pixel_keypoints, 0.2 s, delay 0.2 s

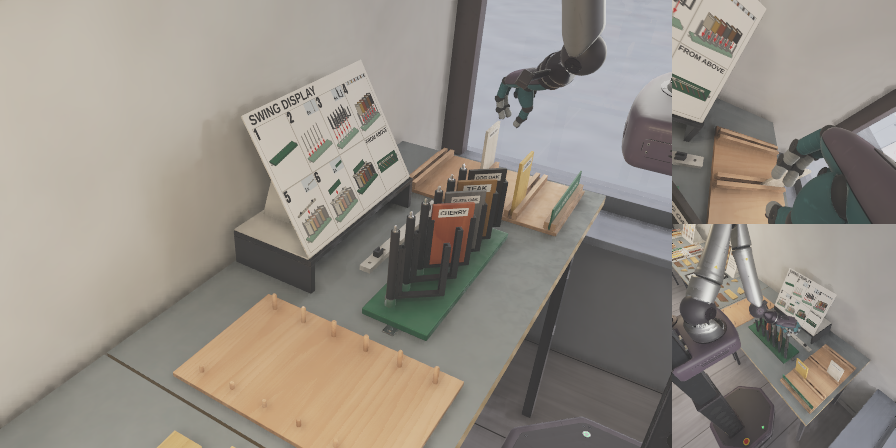R 372 -227 1316, 0 69 72, -47 -64 61, 21, tips 15 29 124, 24 65 125, 7 65 125, -10 40 66, -21 39 59. Base. Camera 773, 1 -85 -53

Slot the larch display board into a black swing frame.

R692282543684363532671355526t500500500i500500499r500500500l501500499 B500500500
